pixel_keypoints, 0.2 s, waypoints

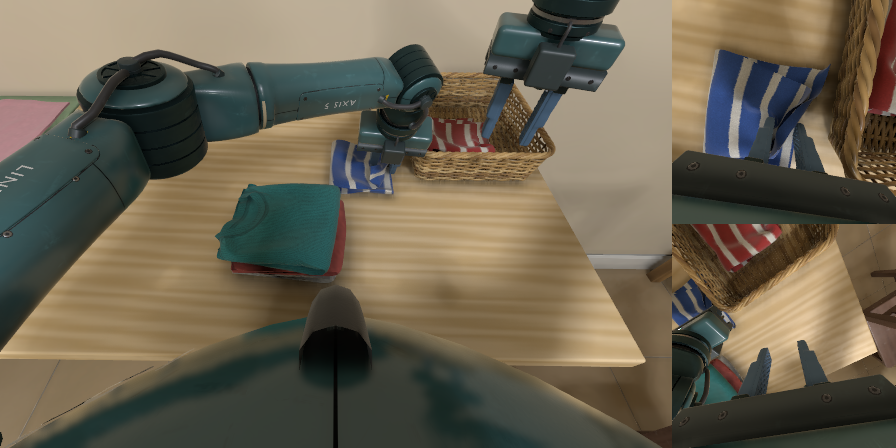R 220 -120 405, 0 62 78, 94 27 -21, 36. L 89 -110 594, -3 35 94, 99 10 0, 26. Base. Head 0 52. Camera 425, 0 -62 -79

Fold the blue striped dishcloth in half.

R721204500 L564351497 E501500
